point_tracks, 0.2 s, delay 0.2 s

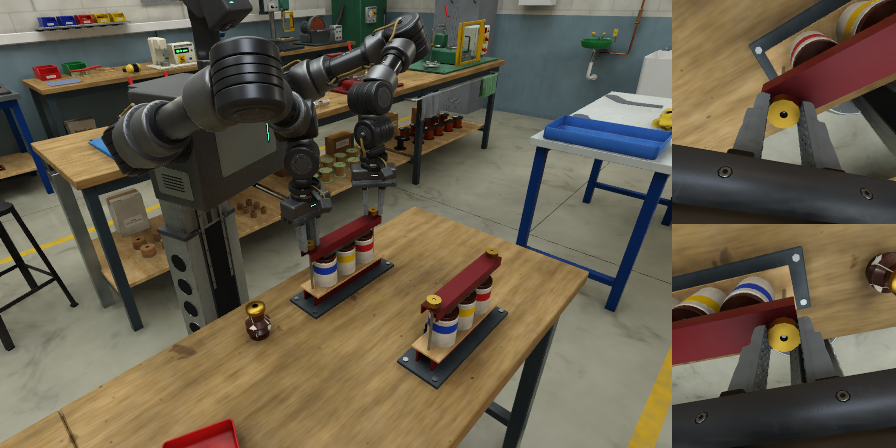R -62 44 968, 4 87 50, -70 38 -60, 27. L 98 -39 1101, 3 87 49, -100 5 -2, 27. Base. Camera 695, -3 -87 -49
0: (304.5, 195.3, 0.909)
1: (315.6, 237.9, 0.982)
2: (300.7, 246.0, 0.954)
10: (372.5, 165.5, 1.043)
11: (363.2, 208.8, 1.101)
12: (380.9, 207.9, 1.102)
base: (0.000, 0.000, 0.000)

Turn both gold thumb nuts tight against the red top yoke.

0: (304.6, 195.3, 0.908)
1: (315.2, 242.4, 0.966)
2: (301.5, 241.6, 0.971)
10: (371.9, 165.5, 1.044)
11: (367.6, 206.1, 1.114)
12: (375.9, 210.3, 1.091)
